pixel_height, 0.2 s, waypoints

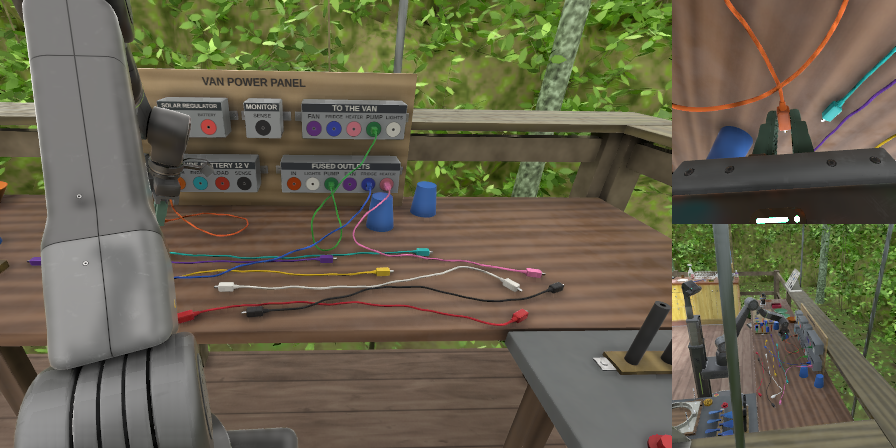R -414 380 749, -33 94 3, 50 20 -84, 14. Base. Camera 443, 1 46 89, 100 -2 0

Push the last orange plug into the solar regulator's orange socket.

R157212081498519500487 B500500500
